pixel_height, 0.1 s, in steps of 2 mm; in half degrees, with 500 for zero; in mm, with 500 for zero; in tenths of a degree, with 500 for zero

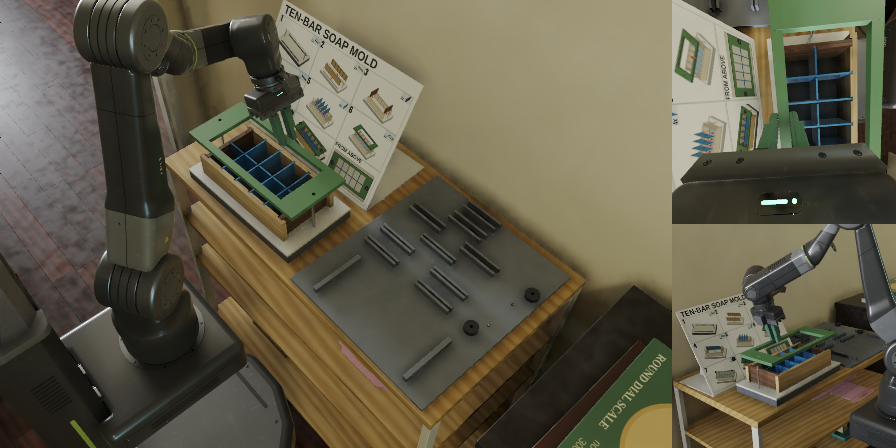R -108 959 1007, 21 95 -23, -72 -1 -69, 16. Base. Camera 1824, 0 78 63, 100 0 0

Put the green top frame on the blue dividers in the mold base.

R284138427500500501485
